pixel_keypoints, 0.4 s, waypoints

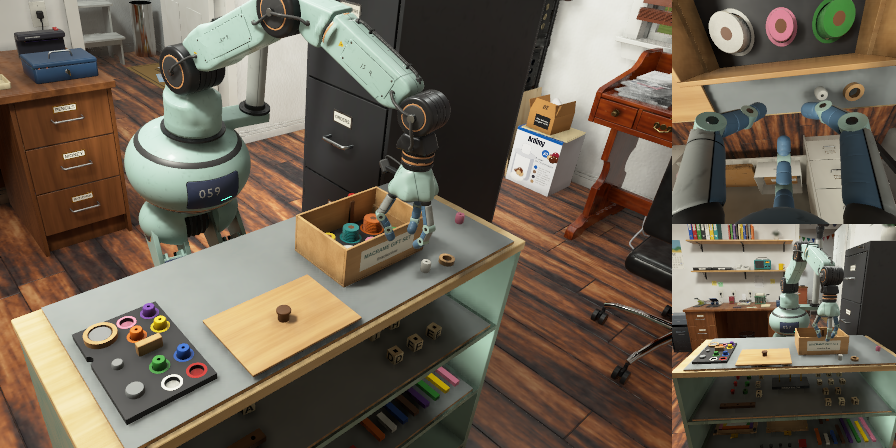R 142 21 1111, -6 87 49, 100 1 10, 46, tips 0 -31 147, 27 15 147, -27 15 147. Base. Camera 1506, 6 -85 -52

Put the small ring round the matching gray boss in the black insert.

R616440566590514566623515564t500500500i500500500m500500500 B500500500
